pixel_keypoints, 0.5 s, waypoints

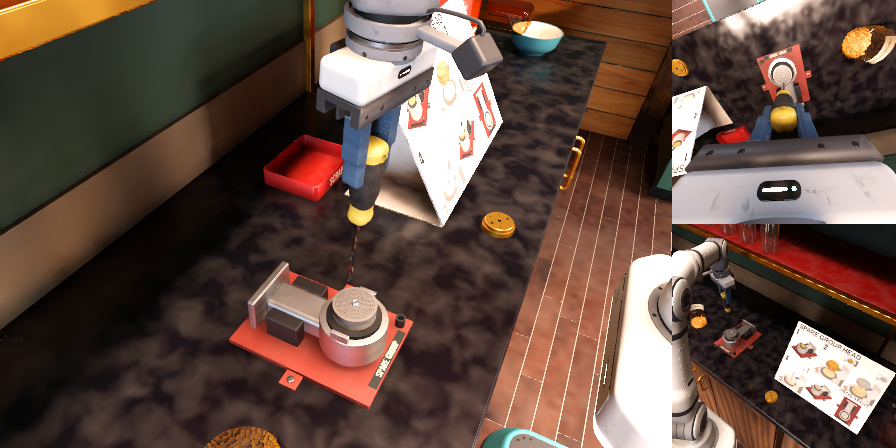R 30 -59 509, -8 74 67, -64 48 -60, 31. Base. Camera 1506, 2 -76 -65

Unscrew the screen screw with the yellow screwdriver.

R544252518534415497522428534 B500500500
